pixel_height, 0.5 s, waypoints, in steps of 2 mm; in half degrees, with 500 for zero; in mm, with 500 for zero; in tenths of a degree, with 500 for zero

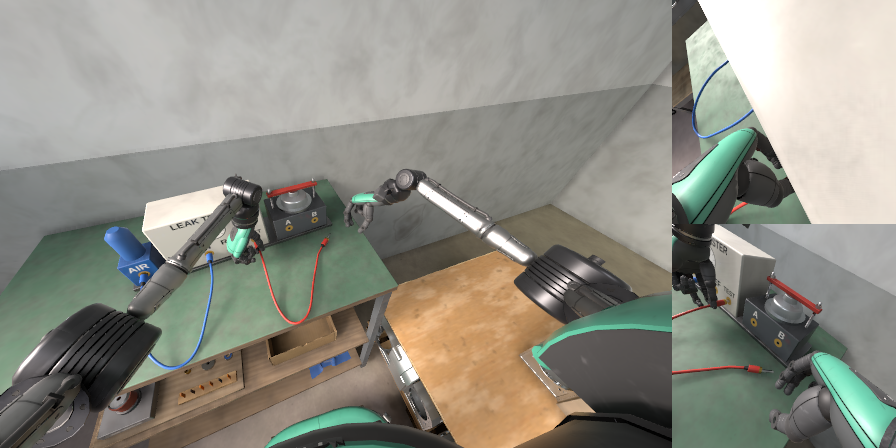R 66 477 497, -19 97 -18, -72 -1 70, 27, tips 15 26 124, 24 68 126, 6 68 125, -10 40 66, -22 39 60. L -220 510 419, 37 91 21, 81 -42 41, 12, tips 20 -36 125, 22 -53 125, 4 -73 125, -10 -40 66, -22 -39 59. Base. Camera 1383, 1 69 73, 100 -1 0

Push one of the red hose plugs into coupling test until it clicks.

R354225452500500500501t500500500i500500500m500500500r500500500l501500499 L256244437501500500488t508477493i497517490m500500500r500500500l500500500
